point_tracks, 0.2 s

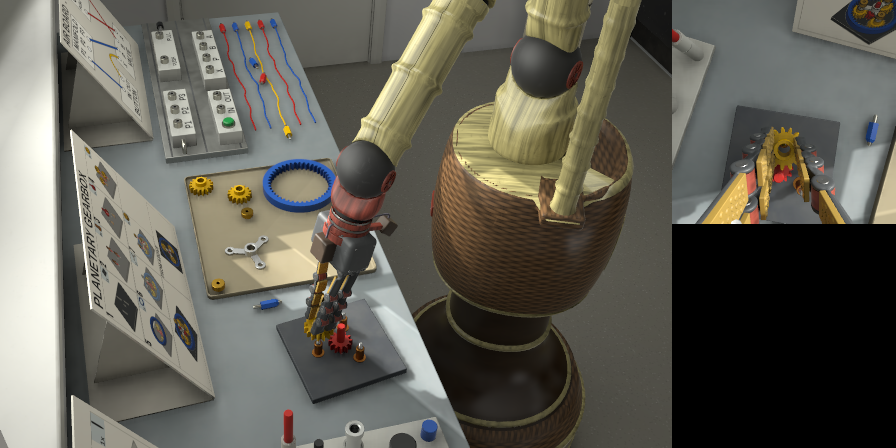R -26 145 1285, -25 81 54, -58 -57 59, 21. Base. Camera 1085, 4 -74 -67
0: (337.3, 255.0, 1.221)
1: (325.9, 321.9, 1.273)
2: (311.5, 305.6, 1.298)
base: (0.000, 0.000, 0.000)

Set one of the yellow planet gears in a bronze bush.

0: (337.1, 257.3, 1.226)
1: (321.8, 319.9, 1.284)
2: (314.8, 312.0, 1.295)
